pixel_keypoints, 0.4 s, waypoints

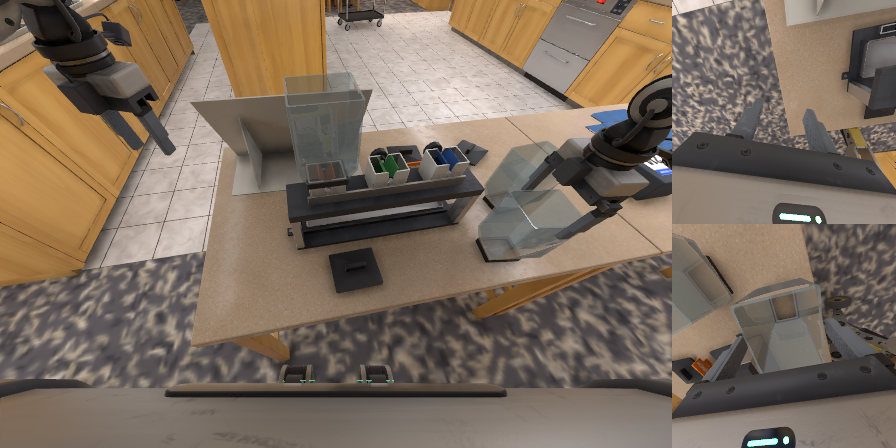R 416 -31 442, 0 58 81, 5 81 -58, 110. L -329 -142 398, 0 58 82, 98 18 -13, 56. Base. Head 0 54. Camera 1292, 0 -58 -81

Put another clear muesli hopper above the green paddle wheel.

R756415542684449531720524536 L255264500 B500500500
